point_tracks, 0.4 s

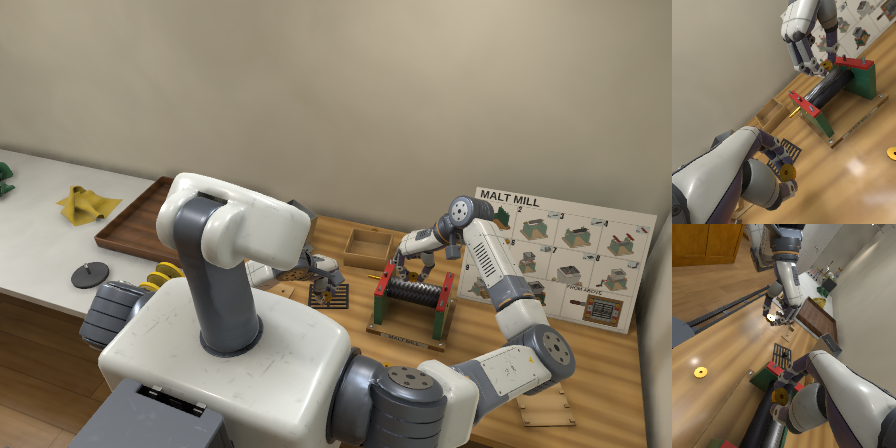R 181 121 1213, 2 78 63, -95 -18 26, 18, tips 15 29 125, 24 61 126, 7 62 125, -10 42 56, -22 42 51. L -23 166 1214, 5 78 63, -48 57 -67, 18, tips 15 -29 124, 23 -62 125, 6 -61 126, -11 -43 56, -22 -42 51. Base. Camera 1780, -3 -78 -63
0: (416.1, 235.5, 1.138)
1: (420.2, 276.2, 1.208)
2: (404.4, 272.9, 1.218)
3: (0.015, 0.029, 0.125)
4: (0.024, 0.061, 0.126)
5: (0.007, 0.062, 0.125)
6: (-0.010, 0.042, 0.056)
7: (-0.022, 0.042, 0.051)
10: (322.1, 256.0, 1.139)
11: (321.2, 299.2, 1.201)
12: (329.2, 288.7, 1.227)
13: (0.015, -0.029, 0.124)
14: (0.023, -0.062, 0.125)
15: (0.006, -0.061, 0.126)
16: (-0.011, -0.043, 0.056)
17: (-0.022, -0.042, 0.051)
base: (0.000, 0.000, 0.000)

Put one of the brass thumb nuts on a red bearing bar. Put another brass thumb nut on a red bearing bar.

0: (445.8, 228.6, 1.173)
1: (445.5, 267.7, 1.246)
2: (435.8, 266.0, 1.252)
3: (0.016, 0.045, 0.120)
4: (0.023, 0.053, 0.123)
5: (0.006, 0.056, 0.122)
7: (-0.021, 0.041, 0.052)
10: (344.9, 248.3, 1.141)
11: (346.0, 289.9, 1.207)
12: (346.8, 282.9, 1.225)
13: (0.016, -0.044, 0.121)
14: (0.022, -0.057, 0.123)
15: (0.006, -0.053, 0.122)
16: (-0.011, -0.043, 0.055)
